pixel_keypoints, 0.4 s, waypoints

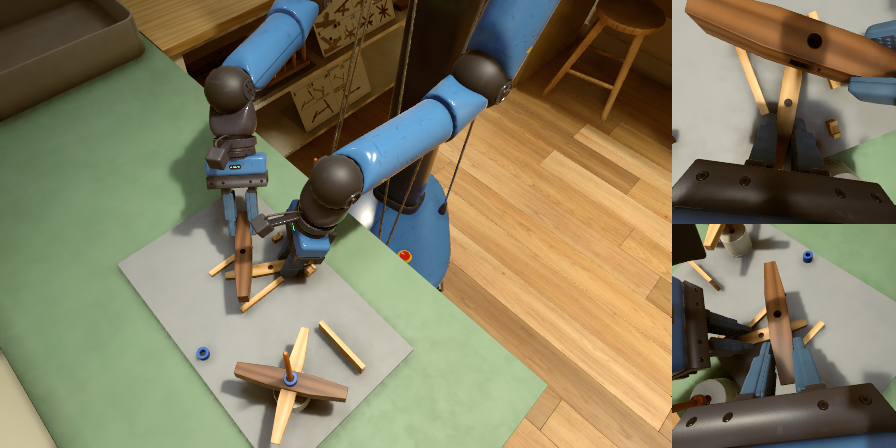R -158 5 759, 3 95 30, -100 6 -8, 24. L -84 67 787, -38 57 73, -22 -82 53, 21. Base. Camera 724, 4 -54 -84

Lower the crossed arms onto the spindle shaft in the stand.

R400398500413502499401503501 L520476443490527447491542460 B500500500
